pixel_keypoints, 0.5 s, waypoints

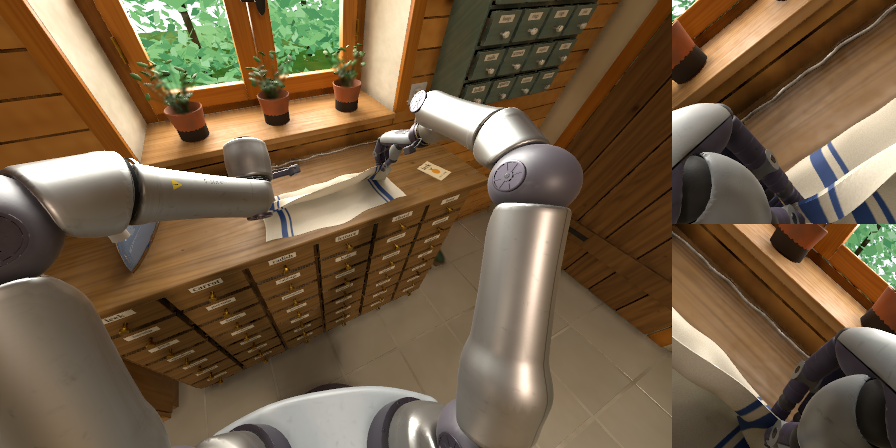R 152 -182 761, -10 57 81, -61 -68 41, 0, tips 19 51 136, 24 65 136, 6 56 138, -12 57 134. L -200 -53 660, -2 65 76, 47 68 -56, 0, tips 16 -44 137, 23 -58 139, 5 -57 138, -12 -53 133. Camera 1443, 0 -68 -74

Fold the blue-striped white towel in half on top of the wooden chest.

R567397519557446514553441512t502533482i499484494m500488493r500501500 L428451503439504498437498499t505464482i498524489m500512493r500499501
